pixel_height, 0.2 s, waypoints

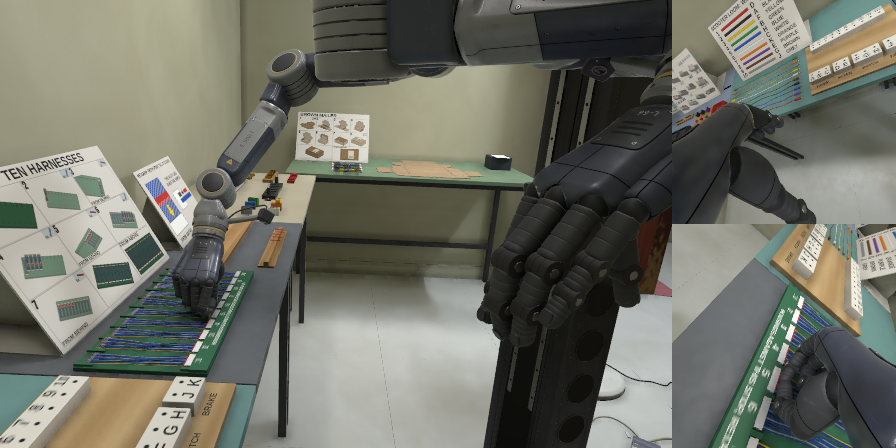R -213 407 756, -1 100 0, -5 0 -100, 0, tips 18 41 106, 19 52 109, 6 44 67, -10 41 60, -21 40 54. L 167 137 295, 0 100 0, 94 0 33, 96, tips 15 12 123, 21 -106 124, 4 -106 125, -13 -107 122, -28 -104 102. Base. Camera 411, 1 28 96, 100 -4 0

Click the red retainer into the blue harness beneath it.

R208315003500499498500t501504497i501493496m500500497r500500497l500500498 L567299274500500500500
